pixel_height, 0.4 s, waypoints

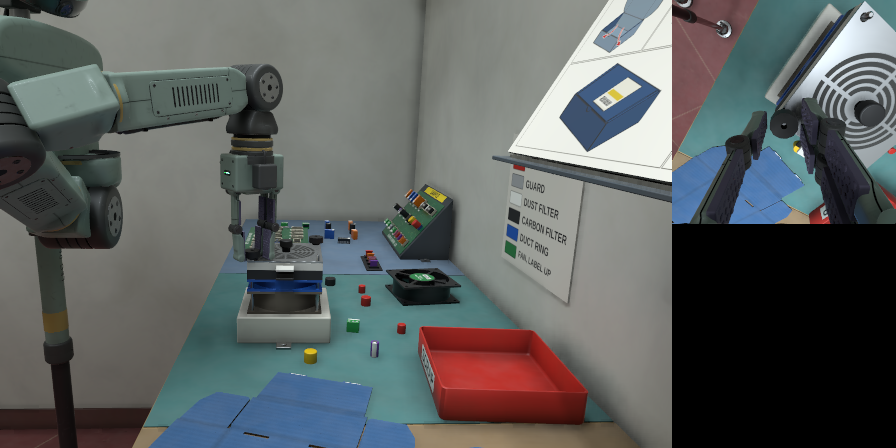R -126 212 802, 0 100 0, 77 0 63, 32. Base. Camera 366, 1 21 98, 100 -3 0

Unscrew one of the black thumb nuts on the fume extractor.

R251246154500603500500 B500500500
